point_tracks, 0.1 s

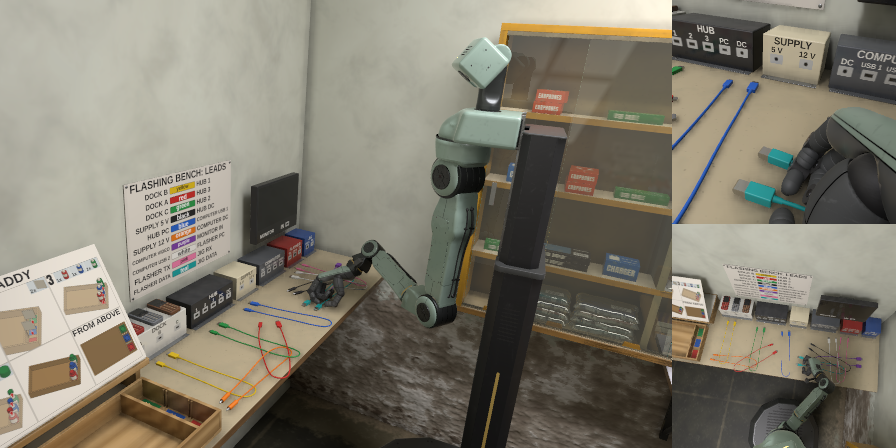R -49 287 1737, -27 95 -16, -90 -20 38, 6, tips 23 38 128, 24 74 131, 8 52 90, -13 48 80. Base. Camera 817, 7 -95 -31
0: (330.3, 272.3, 1.757)
1: (324.1, 306.5, 1.732)
2: (317.5, 304.5, 1.742)
3: (0.023, 0.038, 0.128)
4: (0.024, 0.074, 0.131)
5: (0.008, 0.052, 0.090)
6: (-0.013, 0.048, 0.080)
base: (0.000, 0.000, 0.000)

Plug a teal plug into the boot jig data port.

0: (330.2, 272.5, 1.756)
1: (324.1, 306.7, 1.732)
2: (317.4, 304.8, 1.742)
3: (0.022, 0.038, 0.128)
4: (0.023, 0.074, 0.130)
